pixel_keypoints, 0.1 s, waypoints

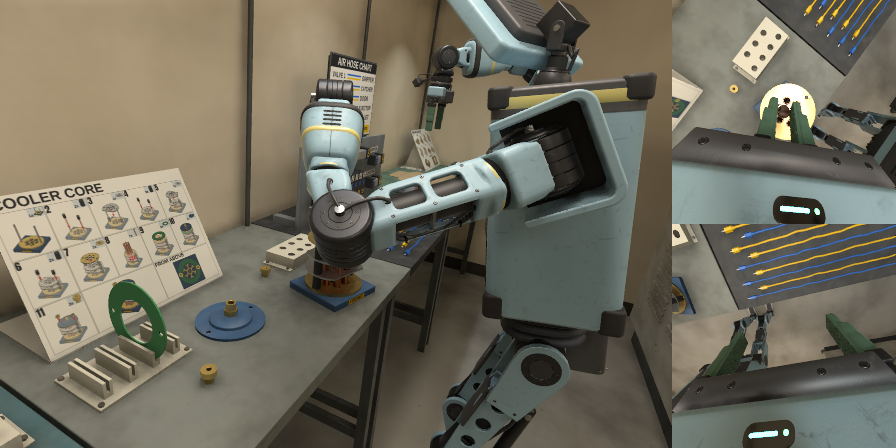R 321 -321 1295, -9 94 32, 46 -25 85, 110. L -14 -112 935, -5 66 75, 100 9 -1, 18. Base. Camera 493, 9 -94 -32

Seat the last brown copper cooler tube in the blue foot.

R602296500591354500600352500 L495368501499431500487430500 B500500500
